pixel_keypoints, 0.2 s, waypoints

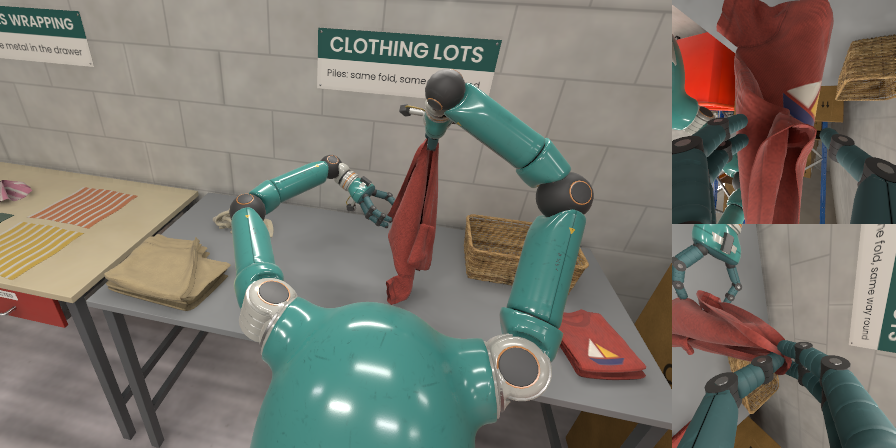R 236 -215 954, 15 14 98, 20 -97 11, 0, tips 0 -8 145, 12 1 146, -12 4 146. L 163 -28 1133, 76 61 -20, 53 -42 73, 76, tips 0 47 145, 12 -46 147, -12 -46 147. Base. Camera 828, 4 -85 -52

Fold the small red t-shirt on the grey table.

R601337500595375499596359500t500524486i500481489m500481489 L523448500563474503548496497t500505500i500495500m500495500 B500500500
